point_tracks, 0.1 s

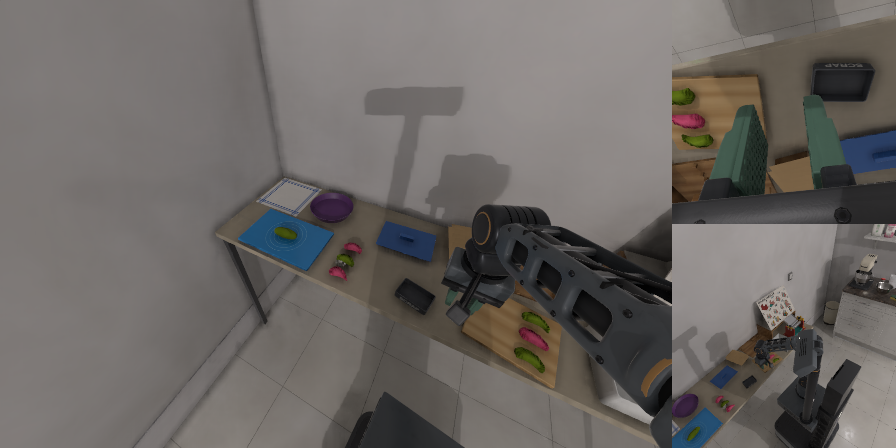R 243 145 473, 1 73 69, -86 -34 37, 28. Base. Head 33 44. Camera 669, 0 -72 -69
0: (486.5, 259.3, 0.390)
1: (474.0, 303.8, 0.464)
2: (447.8, 292.5, 0.482)
base: (0.000, 0.000, 0.000)
head: (0.580, 0.766)

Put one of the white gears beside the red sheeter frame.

0: (451.2, 247.1, 0.430)
1: (444.2, 290.0, 0.504)
2: (421.0, 280.0, 0.521)
